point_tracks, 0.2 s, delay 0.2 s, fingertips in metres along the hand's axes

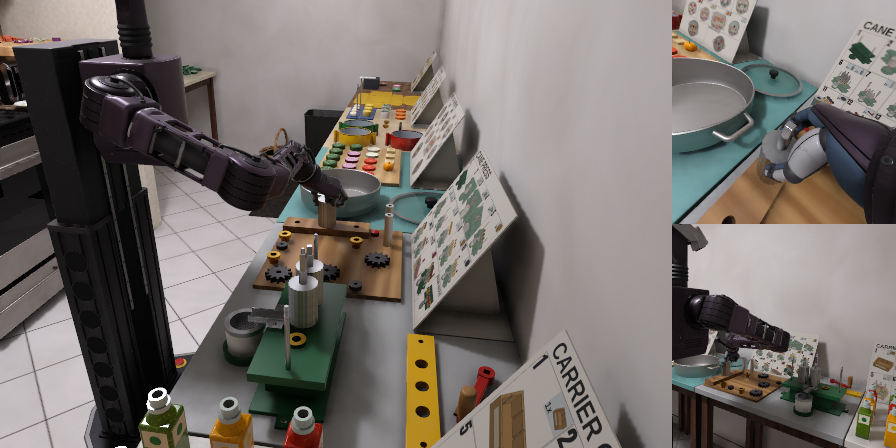R -23 -58 1258, -7 64 77, 99 -4 12, 42, tips 13 11 105, 20 66 105, 5 66 105, -8 34 51, -17 33 46. Base. Camera 1408, 2 -90 -43
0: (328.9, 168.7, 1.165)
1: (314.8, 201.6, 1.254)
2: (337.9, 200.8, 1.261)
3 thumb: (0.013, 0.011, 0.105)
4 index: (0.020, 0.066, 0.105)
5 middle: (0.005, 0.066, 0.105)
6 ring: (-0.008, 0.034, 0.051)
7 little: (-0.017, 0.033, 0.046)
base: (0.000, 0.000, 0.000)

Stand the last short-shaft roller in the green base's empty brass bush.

0: (328.5, 159.7, 1.154)
1: (317.2, 193.4, 1.244)
2: (335.0, 192.8, 1.249)
3 thumb: (0.016, 0.048, 0.093)
4 index: (0.019, 0.048, 0.101)
5 middle: (0.005, 0.047, 0.099)
6 ring: (-0.008, 0.034, 0.049)
7 little: (-0.017, 0.033, 0.044)
